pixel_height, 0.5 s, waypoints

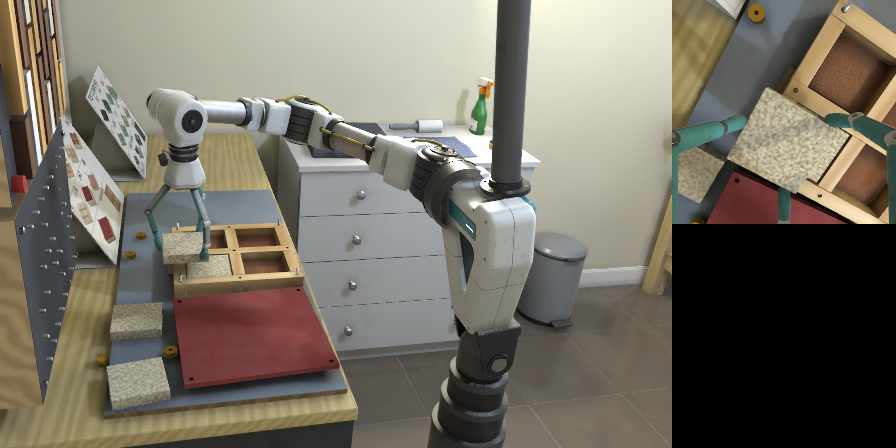R -281 669 1267, -1 100 4, 97 0 26, 105, tips 0 -56 200, 52 30 199, -52 30 200. Base. Camera 784, 3 43 90, 100 -7 0

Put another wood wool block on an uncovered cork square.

R205221106496502499485t500503500i487496500m513496500 B500500500
